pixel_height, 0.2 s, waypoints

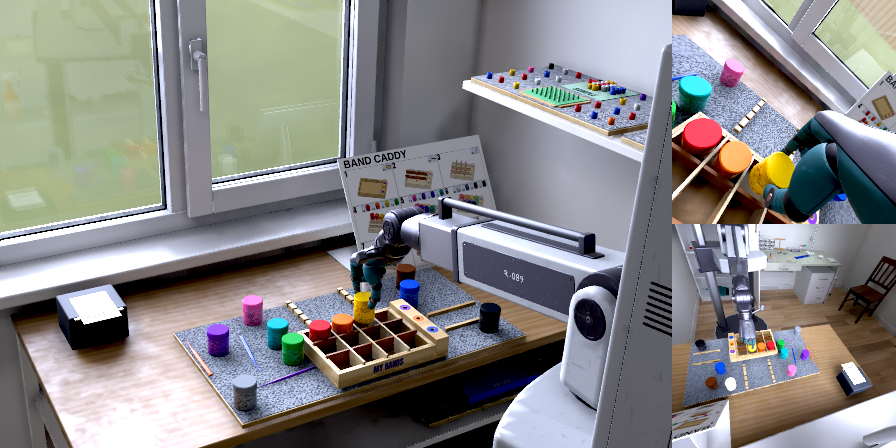R 81 890 1600, 0 100 0, -50 0 87, 18, tips 16 19 121, 16 72 123, 7 33 70, -8 29 64, -17 31 56. Base. Camera 1000, 1 41 91, 100 -3 0

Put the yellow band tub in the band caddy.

R363305087500499501485t501514497i501486498m500500500r500500499l501500502 B500500500
